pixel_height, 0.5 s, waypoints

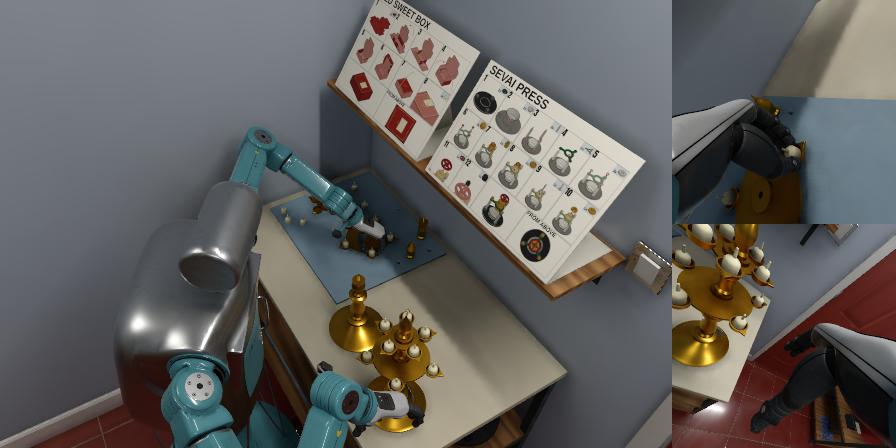R 92 1075 508, 0 100 0, 97 0 25, 96, tips 15 -12 123, 21 106 124, 4 106 125. L 105 1313 1192, 2 100 0, -100 2 4, 17, tips 16 -29 125, 24 -62 125, 7 -62 126. Base. Camera 1347, 0 71 71, 100 1 0

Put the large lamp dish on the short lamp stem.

L371243063500500500512t499505500i500493500m500493500 B500500500
